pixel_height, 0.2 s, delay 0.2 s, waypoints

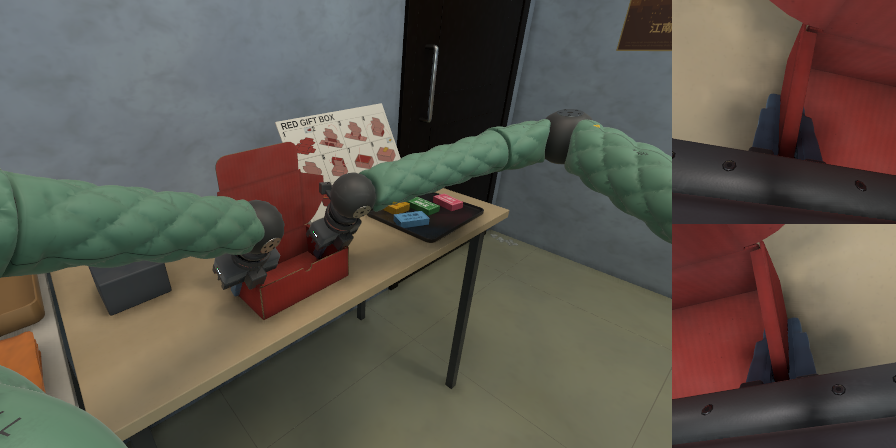R -42 460 749, -34 85 41, 76 -1 65, 9. L -204 462 615, -34 86 37, 76 2 64, 9. Base. Camera 485, -1 46 89, 100 2 0

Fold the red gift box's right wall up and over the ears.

R320250023501500499498 L239287021500500500499 B500500500
